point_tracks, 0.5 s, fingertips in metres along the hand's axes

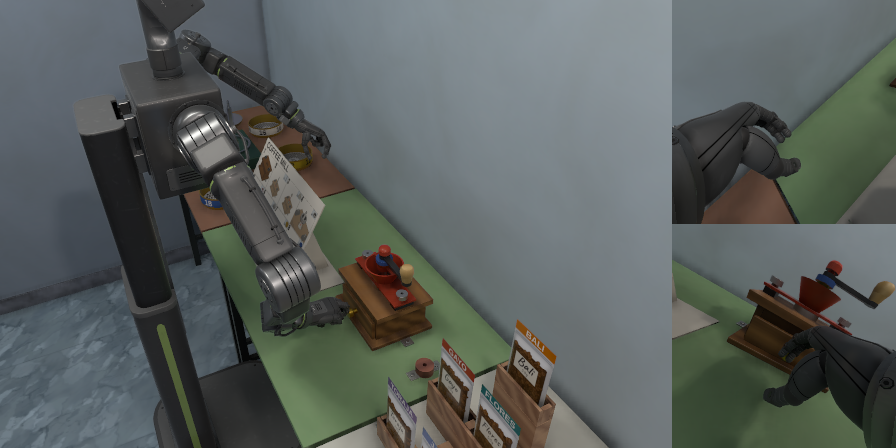R -10 236 1442, 28 51 82, 85 -53 4, 48, tips 13 9 105, 20 69 105, 5 70 105, -8 34 56, -18 33 50. L -59 -211 1767, 9 94 34, -98 14 -12, 30, tips 12 -18 104, 19 -60 105, 6 -61 105, -8 -34 56, -18 -32 50. Base. Camera 1058, -5 -82 -57
0: (316.6, 297.4, 1.344)
1: (319.7, 323.8, 1.441)
2: (342.5, 309.4, 1.444)
3 thumb: (0.013, 0.009, 0.105)
4 index: (0.020, 0.069, 0.105)
5 middle: (0.005, 0.070, 0.105)
6 ring: (-0.008, 0.034, 0.056)
7 little: (-0.018, 0.033, 0.050)
10: (311.6, 115.7, 1.726)
11: (307.7, 155.6, 1.764)
12: (323.7, 153.6, 1.770)
13 thumb: (0.012, -0.018, 0.104)
14 index: (0.019, -0.060, 0.105)
15 middle: (0.006, -0.061, 0.105)
16 ring: (-0.008, -0.034, 0.056)
17 little: (-0.018, -0.032, 0.050)
base: (0.000, 0.000, 0.000)

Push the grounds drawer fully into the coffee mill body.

0: (308.3, 281.1, 1.306)
1: (311.4, 309.6, 1.403)
2: (335.8, 294.3, 1.405)
4 index: (0.020, 0.071, 0.105)
5 middle: (0.005, 0.071, 0.106)
7 little: (-0.017, 0.033, 0.050)
10: (311.6, 115.7, 1.726)
11: (307.7, 155.6, 1.764)
12: (323.8, 153.5, 1.770)
16 ring: (-0.009, -0.034, 0.055)
17 little: (-0.017, -0.032, 0.050)
